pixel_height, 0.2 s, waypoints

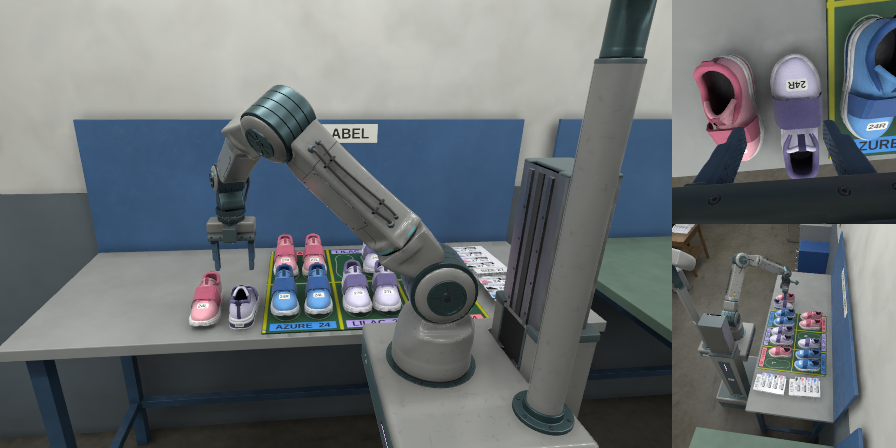R -249 458 960, 0 100 0, 100 0 8, 72. Base. Camera 585, 0 34 94, 100 -1 0

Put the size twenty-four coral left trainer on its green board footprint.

R211265129500501500500 B500500500
